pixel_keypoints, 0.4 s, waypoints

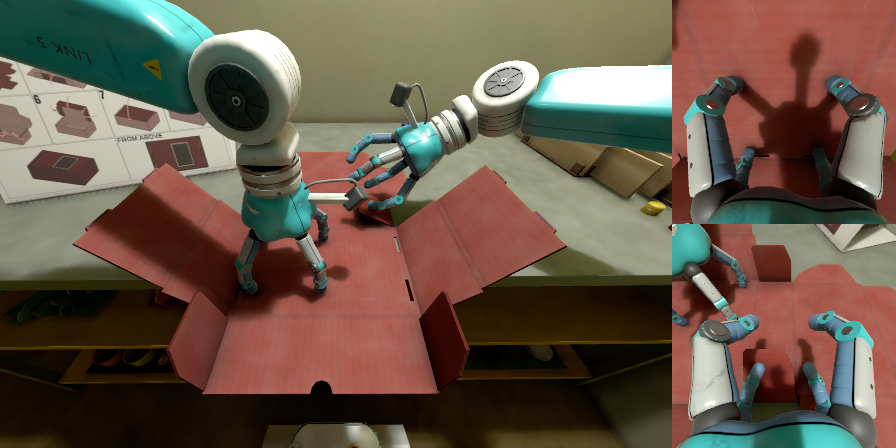R 47 -75 384, -82 42 39, 40 -6 91, 72, tips 0 -43 123, 43 0 123, 0 43 123, -43 0 123. L -65 49 322, 0 73 68, 71 48 -51, 112, tips 0 63 123, 62 0 123, 0 -63 123, -62 0 123. Base. Head 0 43. Camera 269, 0 -73 -68

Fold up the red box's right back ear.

R583391535509444534527450536t500500500i501500500m500501500r501500500 L438455519484598516429520513t500499500i496500502m500500501r507500502 B500500500
